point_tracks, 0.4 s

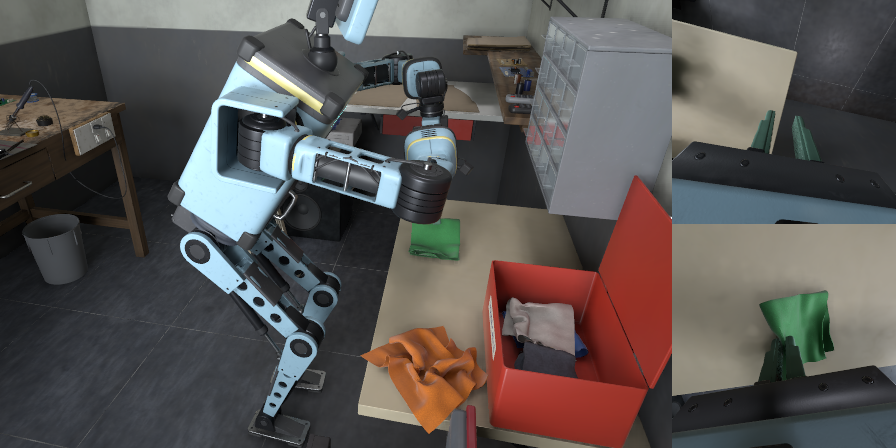R 257 -15 1257, 18 89 42, -15 44 -88, 7. L 286 -203 1449, 13 88 45, 23 -47 85, 26. Base. Camera 672, 0 -87 -49
0: (431.0, 173.3, 1.207)
1: (435.3, 214.9, 1.269)
2: (435.7, 219.5, 1.245)
10: (430.6, 113.9, 1.394)
11: (432.6, 151.2, 1.468)
12: (431.8, 156.7, 1.429)
base: (0.000, 0.000, 0.000)

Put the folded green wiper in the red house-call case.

0: (435.8, 154.9, 1.139)
1: (440.7, 199.4, 1.201)
2: (440.8, 203.1, 1.184)
10: (430.6, 113.8, 1.394)
11: (432.6, 151.2, 1.468)
12: (431.8, 156.7, 1.429)
